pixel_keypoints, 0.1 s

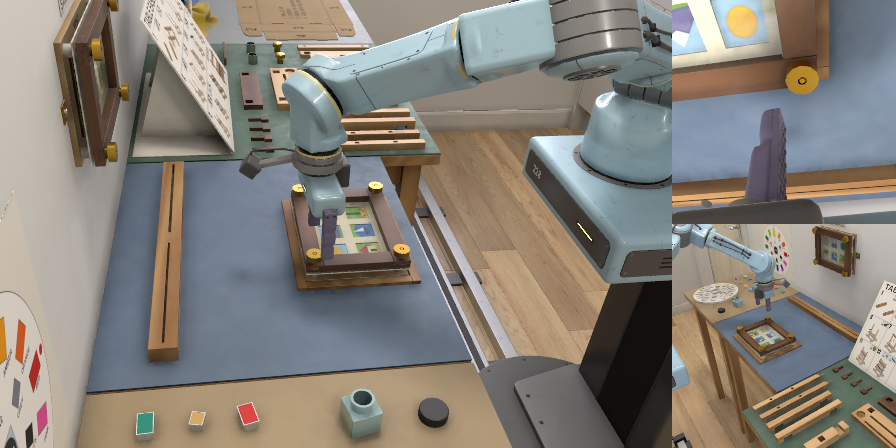R -30 -7 968, -6 83 56, 24 56 -80, 71. Base. Camera 640, 6 -82 -56

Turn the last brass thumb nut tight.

R493343478481433482496485477 B500500500
